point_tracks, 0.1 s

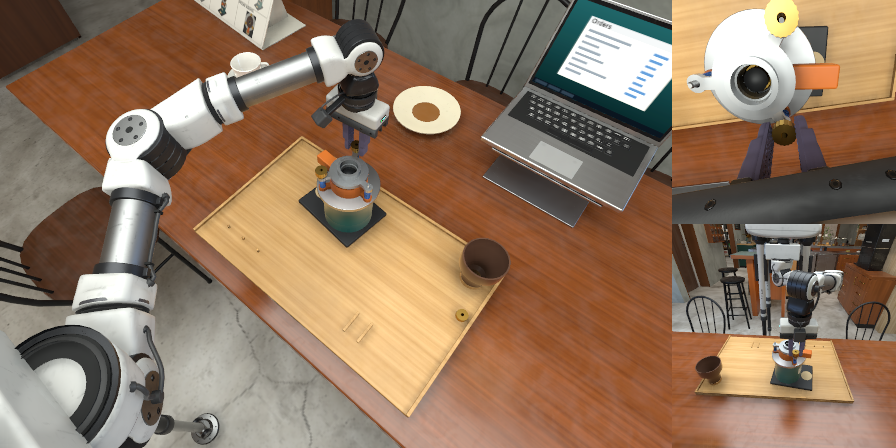R 42 -162 797, 3 51 86, -81 -49 31, 24. Base. Camera 1537, -2 -51 -86
0: (356.4, 99.2, 0.694)
1: (364.0, 149.3, 0.791)
2: (346.4, 140.2, 0.804)
base: (0.000, 0.000, 0.000)

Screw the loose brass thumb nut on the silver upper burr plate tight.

0: (356.0, 98.9, 0.694)
1: (361.9, 148.8, 0.791)
2: (347.8, 140.2, 0.804)
